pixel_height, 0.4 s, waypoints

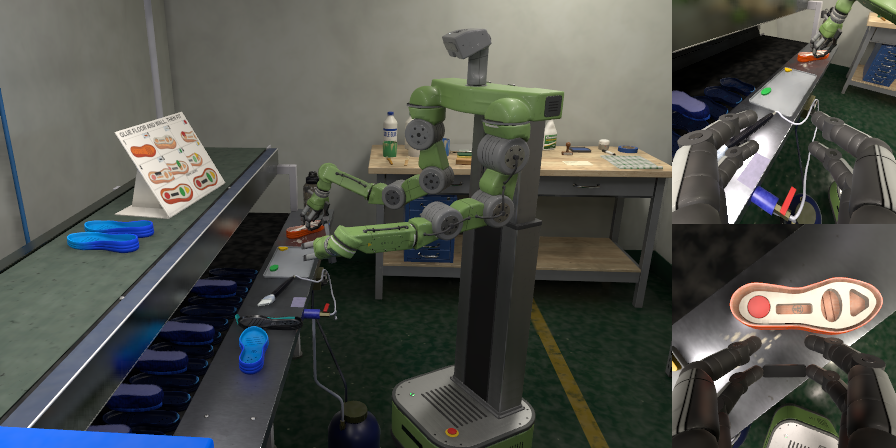R -109 802 2306, -29 92 25, 66 0 75, 43, tips 18 -30 146, 18 29 145, -18 32 146, -18 -32 146. L -63 687 1711, -33 44 84, 93 0 36, 55, tips 19 36 147, 18 -36 147, -18 -36 146, -18 36 147. Base. Camera 869, 0 33 94, 100 1 0

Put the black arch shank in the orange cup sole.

R309221069503500503501i500500500m500497499r500503500 L317250182500500500499i500500500m500501500r500500500 B500500500
